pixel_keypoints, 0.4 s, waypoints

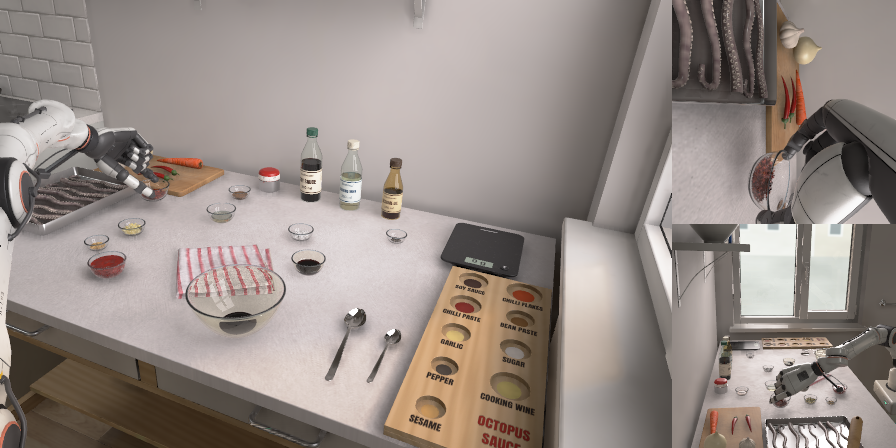R -485 -105 1309, 65 60 47, -21 -45 87, 50, tips 22 17 177, 22 115 178, 9 62 96, -14 57 85, -30 57 77. Base. Camera 568, 5 -90 -44

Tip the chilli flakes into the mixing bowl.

R274383495313435500315424490t501513499i501487499m501501495r500501496l500502496 B500500500
